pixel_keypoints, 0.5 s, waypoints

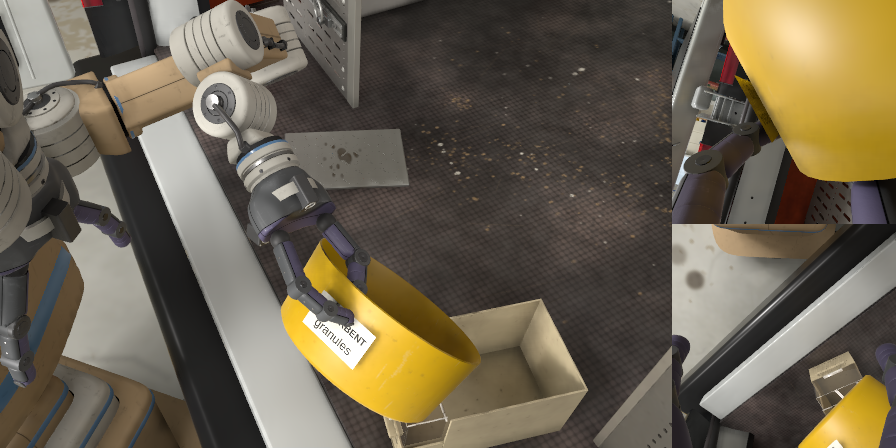R -229 64 551, 0 64 77, 33 -73 60, 126, tips 0 -74 146, 0 74 147. L 12 82 600, 49 85 -19, 72 -27 64, 0, tips 0 8 145, 0 -6 146. Camera 888, -1 -64 -77

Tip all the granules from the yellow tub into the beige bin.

R188474500189715500284516500 L452467499520619501502632497t500472482i500539469
